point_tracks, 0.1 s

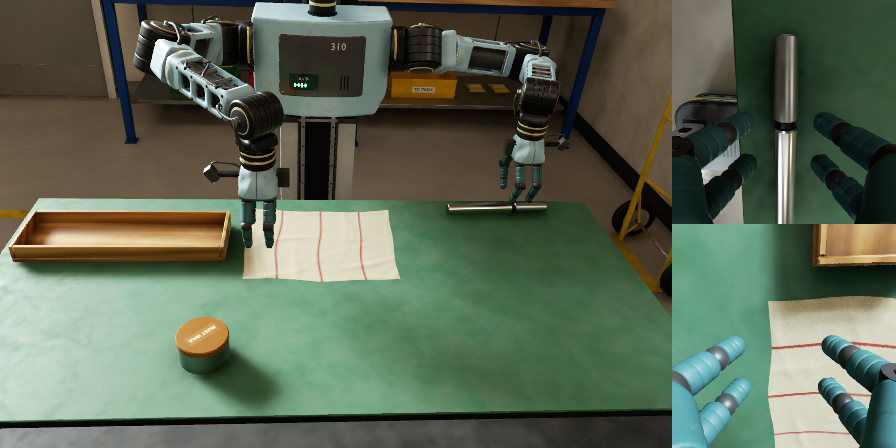R -137 9 1064, -4 83 56, -4 -56 83, 55, tips 19 -36 131, 19 35 131, -19 35 131, -19 -35 131. L 401 -75 1306, -4 83 56, 10 56 -82, 42, tips 19 29 131, 19 -29 131, -19 -29 131, -19 29 131. Base. Camera 706, 4 -83 -56
0: (257.1, 169.6, 0.997)
1: (257.7, 239.9, 1.033)
2: (260.7, 216.6, 1.095)
3: (0.019, -0.036, 0.131)
4: (0.019, 0.035, 0.131)
5: (-0.019, 0.035, 0.131)
6: (-0.019, -0.035, 0.131)
10: (527.4, 140.0, 1.240)
11: (520.5, 196.4, 1.281)
12: (510.6, 182.1, 1.332)
13: (0.019, 0.029, 0.131)
14: (0.019, -0.029, 0.131)
15: (-0.019, -0.029, 0.131)
16: (-0.019, 0.029, 0.131)
base: (0.000, 0.000, 0.000)

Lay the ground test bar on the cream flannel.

0: (257.2, 169.6, 0.997)
1: (257.8, 240.0, 1.033)
2: (260.8, 216.6, 1.095)
10: (508.8, 149.8, 1.247)
11: (500.2, 202.2, 1.300)
12: (495.1, 194.1, 1.328)
13: (0.019, 0.020, 0.129)
14: (0.019, -0.015, 0.128)
15: (-0.019, -0.015, 0.128)
16: (-0.019, 0.015, 0.128)
